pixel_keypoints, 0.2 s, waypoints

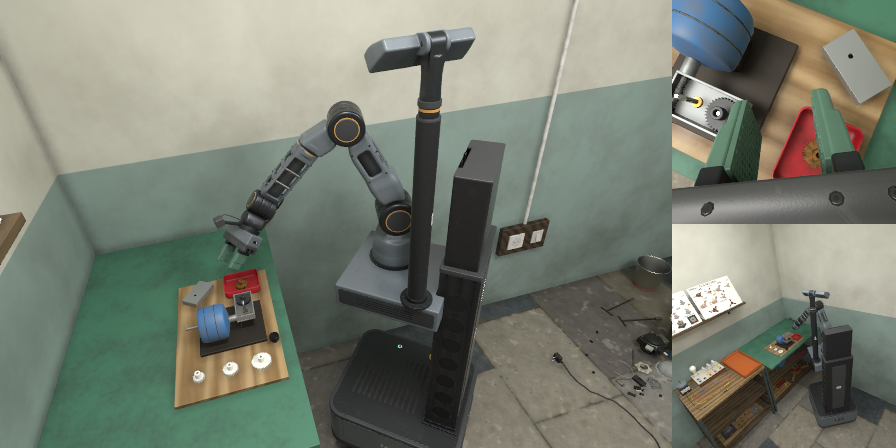R -307 107 1241, -50 87 0, -74 -42 53, 40. Base. Camera 931, -6 -82 -56

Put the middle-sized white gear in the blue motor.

R413513456396576459384560463 B500500500
